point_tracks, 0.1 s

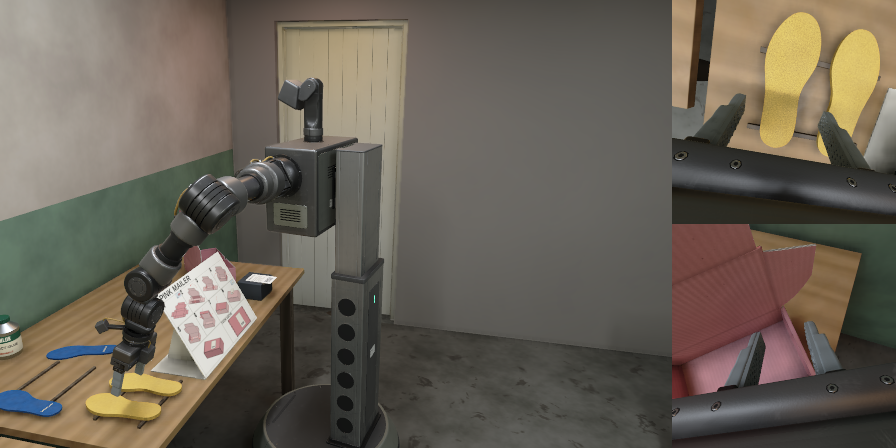R -577 14 2173, -66 74 9, -26 -35 90, 45. L -509 382 1230, -30 89 33, 23 -27 93, 81. Base. Camera 816, 1 -96 -28
0: (219.5, 205.7, 2.162)
1: (201.9, 229.0, 2.144)
2: (201.6, 223.7, 2.202)
10: (135.6, 338.8, 1.190)
11: (139.6, 367.6, 1.278)
12: (113.9, 390.8, 1.183)
base: (0.000, 0.000, 0.000)

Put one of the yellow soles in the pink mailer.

0: (218.1, 210.3, 2.192)
1: (204.6, 235.7, 2.169)
2: (202.2, 231.0, 2.225)
10: (135.7, 338.8, 1.190)
11: (139.6, 367.6, 1.278)
12: (114.0, 390.8, 1.183)
